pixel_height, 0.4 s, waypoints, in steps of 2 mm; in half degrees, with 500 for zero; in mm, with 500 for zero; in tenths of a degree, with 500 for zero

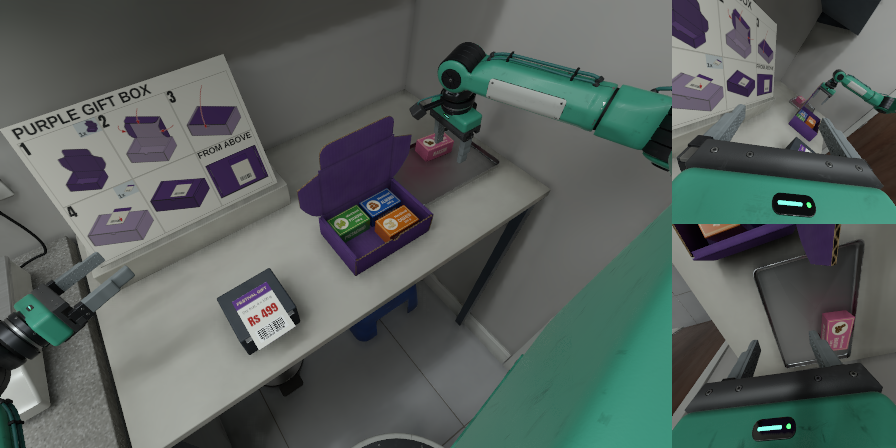R 249 583 675, 11 99 6, -49 0 87, 72. L -387 492 304, 54 7 84, 79 -38 -48, 110. Base. Camera 1616, -3 79 61, 100 4 0

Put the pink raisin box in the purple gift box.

R437126493493506512503 L107267562500500500500 B500500500
